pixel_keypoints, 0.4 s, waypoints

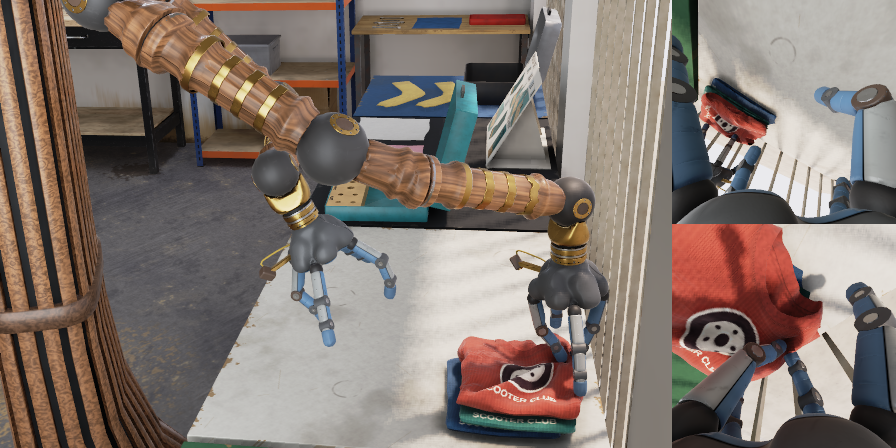R 405 225 1572, 8 93 36, 100 -6 -8, 0, tips 0 -8 181, 115 0 177, 1 11 183, -115 0 177. L 34 143 1631, 49 82 28, -83 35 43, 119, tips 0 69 179, 146 0 157, 0 -70 178, -146 0 158. Base. Camera 911, -3 -92 -39

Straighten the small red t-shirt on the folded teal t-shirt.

R728601499722693499733693499t500536473i500500500m499448457r500500500 L485536500485634501551596499t500500500i500500500m500500500r500500500 B500500500
